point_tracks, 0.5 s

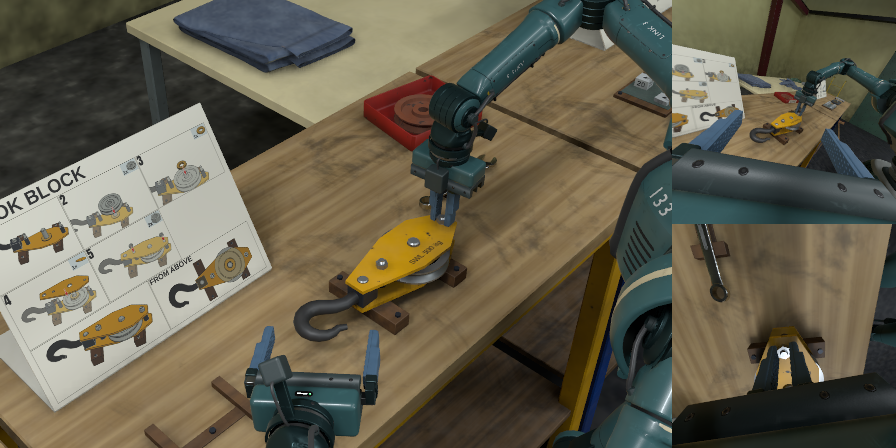R 178 -15 1461, -1 77 64, 80 39 -46, 16. L -18 134 1001, 13 -57 81, 99 2 -14, 110. Base. Camera 996, 0 -78 -63
0: (448.3, 154.8, 1.385)
1: (432.7, 209.9, 1.469)
2: (451.1, 218.1, 1.453)
10: (302.8, 419.2, 0.904)
11: (376.3, 342.3, 0.992)
12: (263.7, 338.0, 1.011)
base: (0.000, 0.000, 0.000)

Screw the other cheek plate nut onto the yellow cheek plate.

0: (448.3, 154.0, 1.383)
1: (429.3, 207.6, 1.471)
2: (454.6, 218.9, 1.449)
10: (303.0, 419.2, 0.904)
11: (376.4, 342.4, 0.992)
12: (263.9, 338.0, 1.011)
